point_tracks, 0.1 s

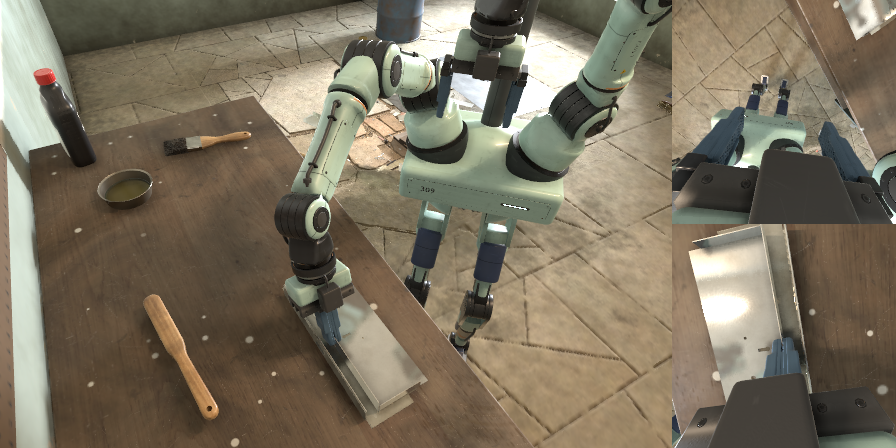R -8 186 778, 18 88 45, -86 36 -37, 1. L 224 -181 749, -1 72 70, -96 -21 21, 94. Camera 1583, 0 -71 -70
0: (315.9, 274.7, 0.724)
1: (335.4, 330.8, 0.782)
2: (324.8, 336.4, 0.774)
10: (490.9, 38.1, 0.666)
11: (437.9, 106.1, 0.761)
12: (509.4, 117.3, 0.738)

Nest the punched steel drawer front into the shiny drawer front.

0: (315.9, 274.7, 0.724)
1: (338.4, 329.3, 0.784)
2: (321.7, 338.0, 0.772)
10: (490.9, 38.1, 0.666)
11: (438.0, 106.1, 0.761)
12: (509.4, 117.3, 0.738)
